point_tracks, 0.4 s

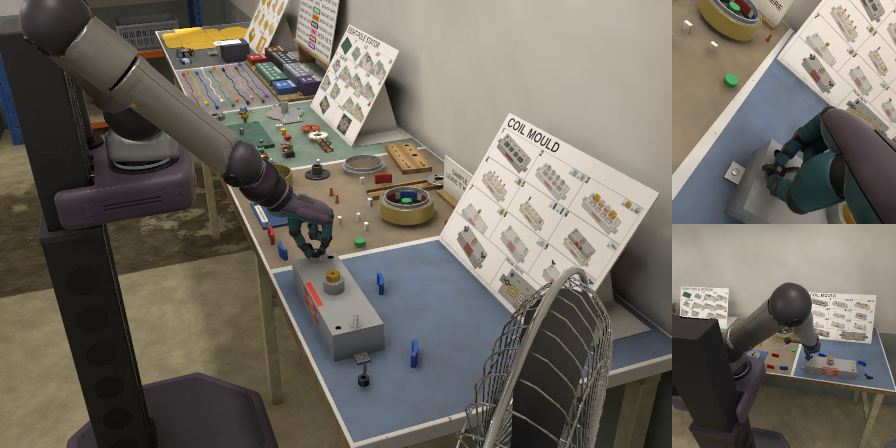R -39 49 1273, 10 88 46, 94 -23 24, 3, tips 16 34 124, 16 60 126, 6 45 63, -10 43 56, -22 42 51. Base. Camera 706, -4 -89 -46
0: (306.7, 191.6, 1.218)
1: (308.4, 250.3, 1.270)
2: (320.0, 247.3, 1.276)
3: (0.016, 0.034, 0.124)
4: (0.016, 0.060, 0.126)
5: (0.006, 0.045, 0.063)
6: (-0.010, 0.043, 0.056)
7: (-0.022, 0.042, 0.051)
base: (0.000, 0.000, 0.000)

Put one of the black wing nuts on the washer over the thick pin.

0: (306.5, 192.3, 1.218)
1: (307.2, 251.1, 1.270)
2: (320.6, 247.7, 1.277)
3: (0.016, 0.031, 0.124)
4: (0.016, 0.064, 0.126)
6: (-0.010, 0.043, 0.055)
